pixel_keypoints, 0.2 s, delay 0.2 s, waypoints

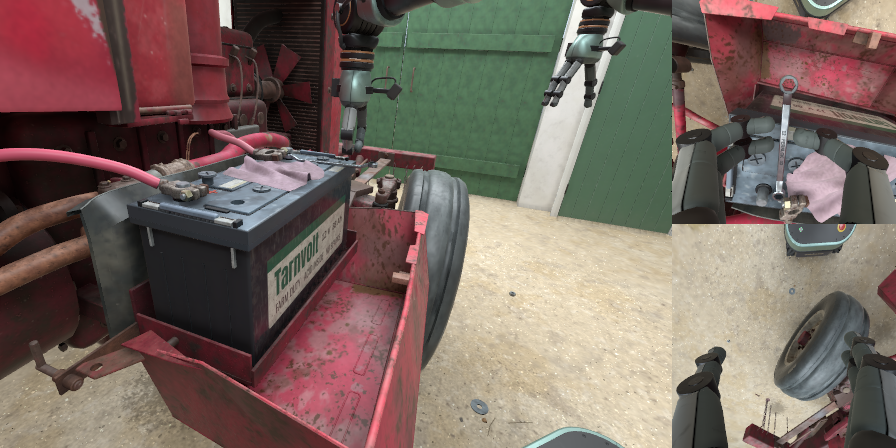R 592 -311 865, -6 92 39, -92 11 -39, 126, tips 0 -75 146, 12 74 147, -12 74 147. L 28 -135 659, -5 92 40, -19 38 -90, 18, tips 0 18 128, 12 -17 130, -12 -17 130. Camera 1010, 6 -92 -40

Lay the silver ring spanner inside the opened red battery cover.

R748236499 L501295510496397506499390514t500501501i500499501m500499501
